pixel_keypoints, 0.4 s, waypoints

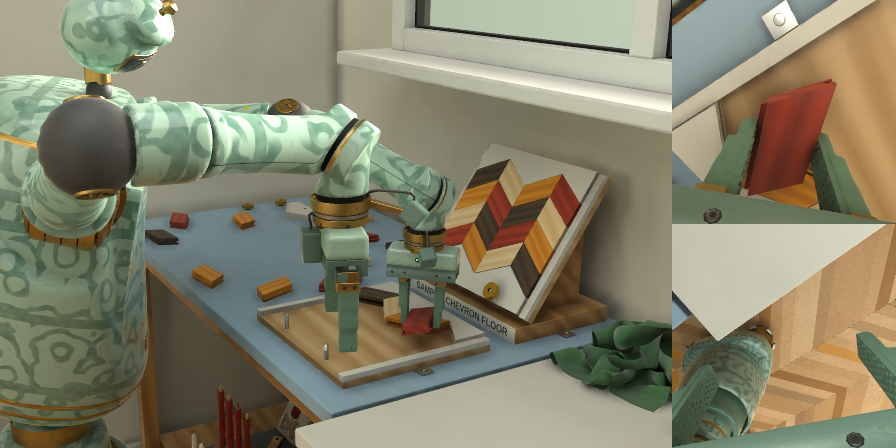R 5 113 1062, 0 96 29, 13 28 -95, 110. L 139 153 1476, -1 96 29, -96 -9 25, 43. Base. Camera 628, 0 -96 -29

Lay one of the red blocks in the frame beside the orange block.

R504495500496611500512674501 L590540496573642493603646497 B500500500
